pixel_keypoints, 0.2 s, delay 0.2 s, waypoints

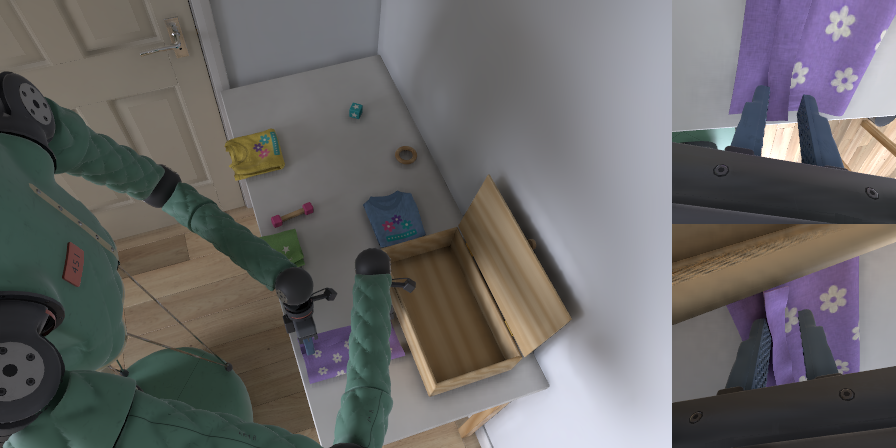R 114 265 1408, 13 79 60, 27 55 -79, 25. L -69 308 1383, 13 79 60, 27 56 -79, 25. Base. Camera 2155, -1 -51 -86

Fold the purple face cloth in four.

R543613482539635498547663498 L467643482475692498469662499 B500500500
